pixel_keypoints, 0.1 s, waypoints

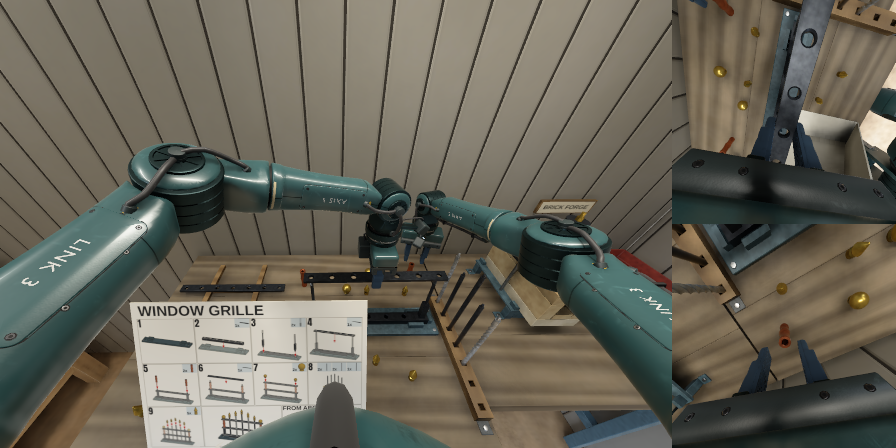R 251 110 720, -1 80 61, -97 -15 19, 38. L 91 124 519, 0 80 60, 1 60 -80, 25. Base. Camera 615, 0 -80 -60

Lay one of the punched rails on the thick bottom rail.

R585505500 L543522523539589528537572510 B500500500
